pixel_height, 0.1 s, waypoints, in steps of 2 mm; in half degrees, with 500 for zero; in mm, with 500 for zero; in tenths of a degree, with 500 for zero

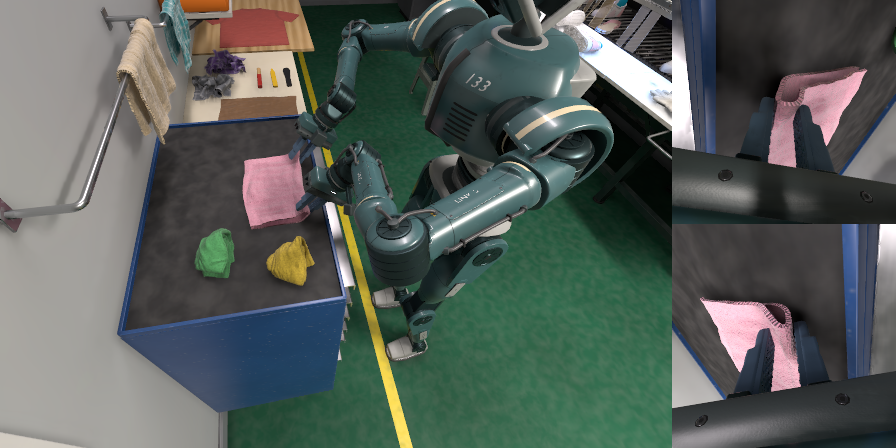R -86 652 754, -58 78 -21, 78 61 14, 20. L -51 649 559, -62 78 -1, -77 -62 -15, 20. Base. Camera 1639, 3 79 62, 100 -4 0

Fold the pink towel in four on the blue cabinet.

R298154496500500501505 L307205498500500501505 B500500500
